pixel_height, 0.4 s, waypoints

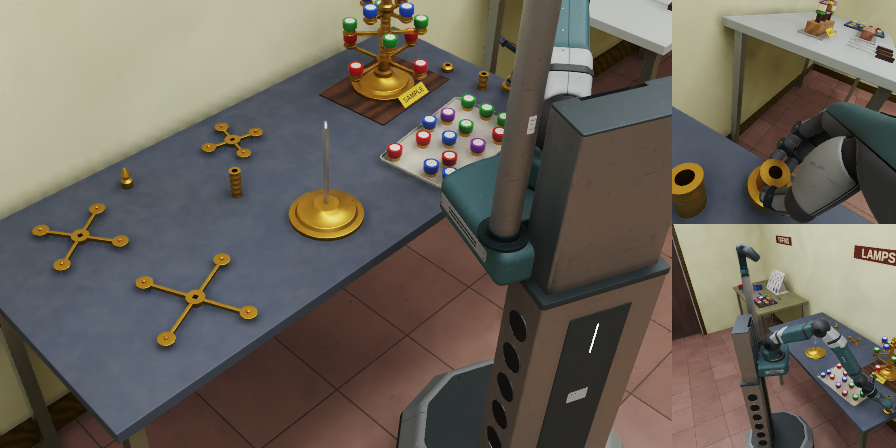R 470 1204 1954, -35 89 29, 63 0 77, 23, tips 15 29 124, 24 67 125, 7 66 125. Base. Camera 1240, 0 66 75, 100 0 0

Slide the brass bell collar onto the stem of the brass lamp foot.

R549061138500514500486t502517495i499491498m500492497
